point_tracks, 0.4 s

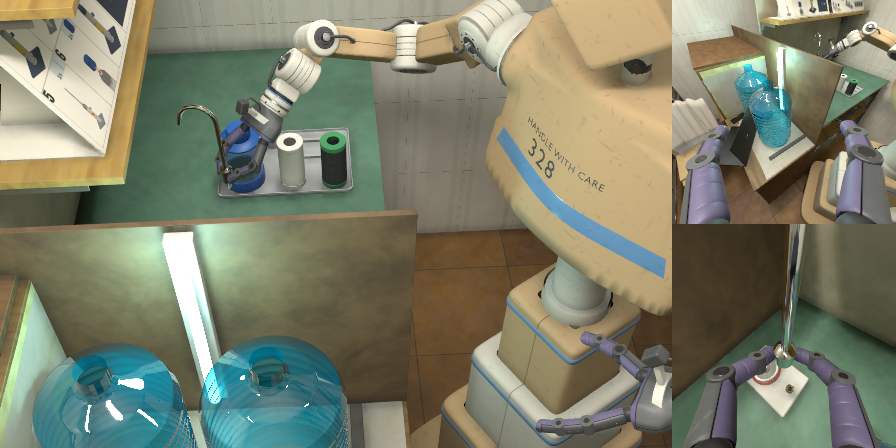R -208 -99 1696, -58 81 12, -64 -54 54, 16, tips 0 -16 145, 0 17 146. L 299 202 1128, -76 -7 64, 52 -65 55, 126, tips 0 75 146, 0 -74 147. Base. Camera 1463, -3 -66 -75
0: (262.6, 120.2, 1.682)
1: (232.5, 176.2, 1.686)
2: (221.7, 166.5, 1.706)
3: (0.000, -0.016, 0.145)
4: (0.000, 0.017, 0.146)
10: (663.0, 398.9, 1.051)
11: (589.7, 339.1, 1.169)
12: (546.7, 425.0, 1.088)
13: (0.000, 0.075, 0.146)
14: (0.000, -0.074, 0.147)
base: (0.000, 0.000, 0.000)

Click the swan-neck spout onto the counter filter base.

0: (268.0, 138.6, 1.699)
1: (227.5, 183.8, 1.723)
2: (224.2, 176.8, 1.737)
3: (0.000, 0.015, 0.128)
4: (0.000, -0.029, 0.114)
10: (663.2, 399.3, 1.051)
11: (589.8, 339.5, 1.168)
12: (546.9, 425.3, 1.088)
